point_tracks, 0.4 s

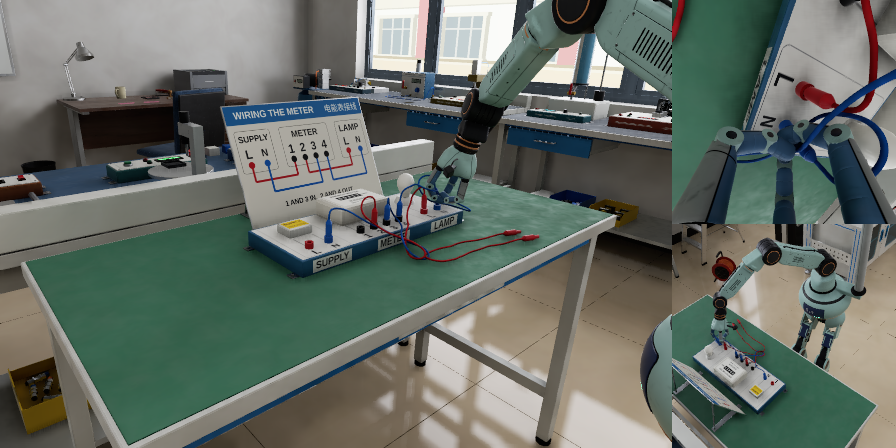R 260 -52 1211, -27 83 50, -51 -56 66, 0, tips 0 3 118, 5 -2 130, -5 4 132. Base. Camera 423, 2 -94 -35
0: (458.5, 159.1, 1.151)
1: (442.1, 204.3, 1.204)
2: (436.9, 200.0, 1.217)
3: (0.000, 0.003, 0.118)
4: (0.005, -0.002, 0.130)
5: (-0.005, 0.004, 0.132)
base: (0.000, 0.000, 0.000)

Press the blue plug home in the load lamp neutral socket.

0: (457.4, 158.8, 1.152)
1: (443.9, 206.3, 1.198)
2: (433.0, 197.4, 1.225)
3: (0.000, -0.020, 0.130)
4: (0.020, 0.010, 0.133)
5: (-0.019, 0.011, 0.133)
